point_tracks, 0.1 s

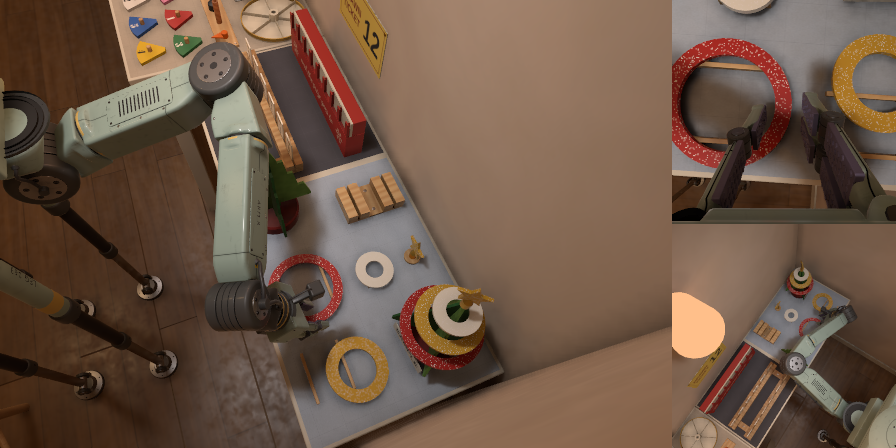R -48 175 817, 35 26 90, 43 81 -40, 35. Base. Camera 859, 4 -45 -89
0: (280.0, 311.4, 0.709)
1: (303.6, 303.1, 0.828)
2: (315.4, 329.3, 0.806)
base: (0.000, 0.000, 0.000)

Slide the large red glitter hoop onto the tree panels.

0: (284.5, 312.0, 0.723)
1: (306.7, 303.5, 0.843)
2: (318.3, 329.3, 0.821)
